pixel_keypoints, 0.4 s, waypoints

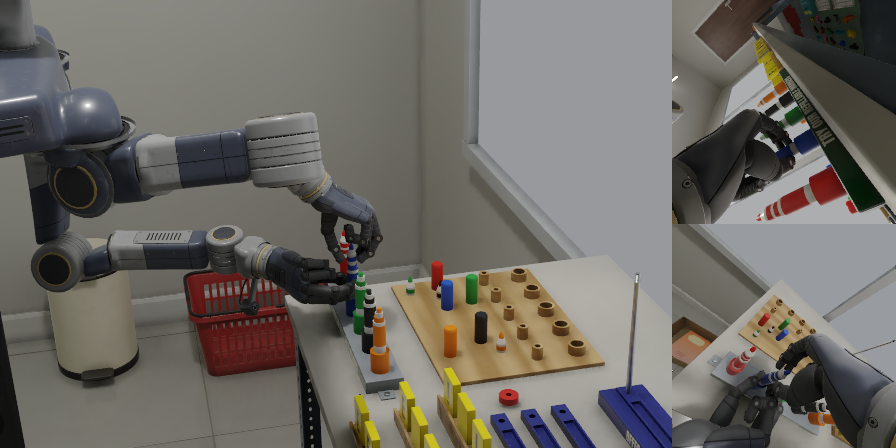R 23 50 1798, 3 92 40, 97 -12 20, 18, tips 14 31 124, 24 64 125, 6 64 125, -10 40 60, -22 40 55. L 24 100 1822, 100 -2 8, -8 -41 91, 12, tips 16 -33 124, 23 -61 125, 7 -61 125, -10 -43 56, -22 -41 51. Base. Camera 905, -4 -91 -41

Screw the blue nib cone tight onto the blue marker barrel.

R512443499506550493522537505t501499500i500500500m500500500r500500505l501499503 L442590500512583497514592503t502483494i499510497m499509496r500501500l501501501 B500500500
